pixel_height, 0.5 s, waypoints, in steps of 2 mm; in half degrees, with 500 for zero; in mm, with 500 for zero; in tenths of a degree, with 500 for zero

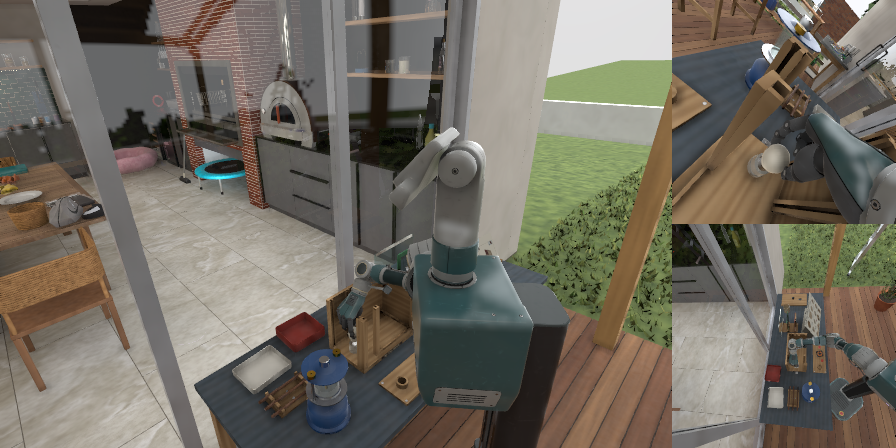R 13 939 1081, -3 100 -2, -66 -3 -75, 11, tips -3 29 125, 34 65 125, 6 45 70, -10 42 62, -21 40 56. Base. Camera 1803, -2 43 90, 100 5 0

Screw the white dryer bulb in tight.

R352330432500501501494t518507497i487489495m500500499r500500499l499500499 B500499499
